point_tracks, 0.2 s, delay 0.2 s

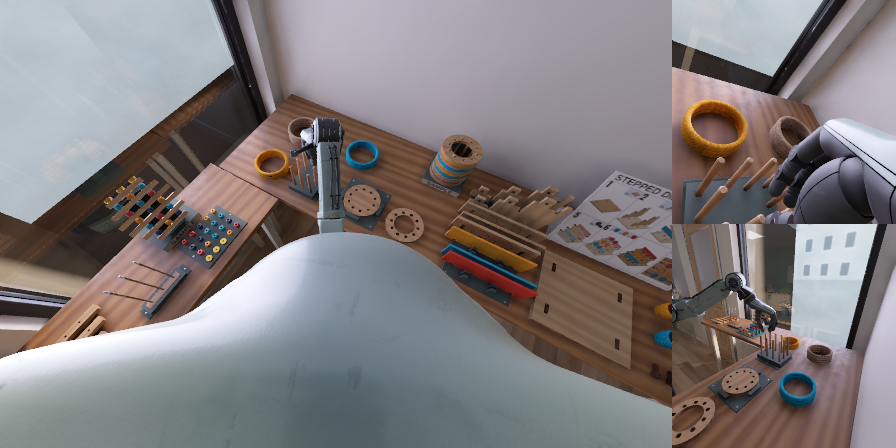R -87 -246 889, -1 43 90, -34 -85 40, 16, tips 20 38 149, 31 73 150, 8 74 150, -13 48 80. Base. Head 5 64. Camera 1712, 0 -44 -90
0: (309.0, 132.5, 0.781)
1: (313.3, 160.8, 0.882)
2: (310.4, 153.7, 0.897)
3: (0.020, 0.038, 0.149)
4: (0.031, 0.073, 0.150)
5: (0.008, 0.074, 0.150)
6: (-0.013, 0.048, 0.080)
base: (0.000, 0.000, 0.000)
head: (0.094, 1.119)

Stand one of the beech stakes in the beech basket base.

0: (310.4, 142.0, 0.816)
1: (314.4, 168.0, 0.918)
2: (311.7, 160.9, 0.932)
4: (0.031, 0.074, 0.150)
5: (0.008, 0.074, 0.149)
